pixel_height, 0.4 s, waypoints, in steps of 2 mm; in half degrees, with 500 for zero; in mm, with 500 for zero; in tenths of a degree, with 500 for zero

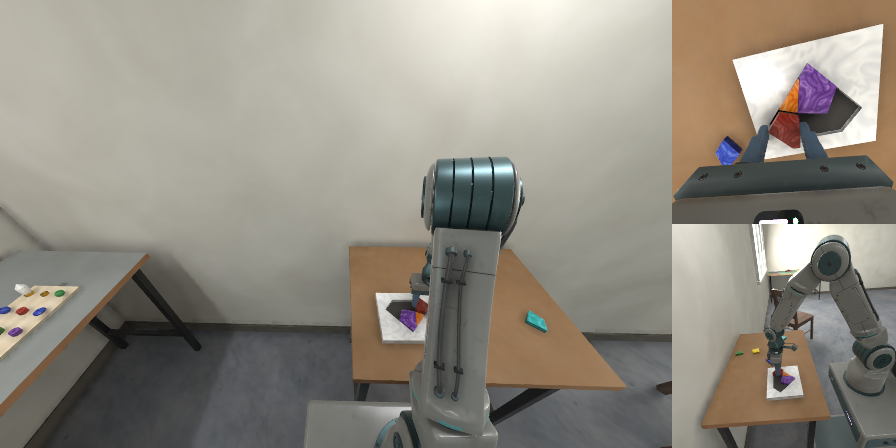R 284 651 419, 0 100 0, -99 0 12, 44. Base. Camera 1519, 0 61 79, 100 0 0

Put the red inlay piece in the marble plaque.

R422304431500500500495 B500500500
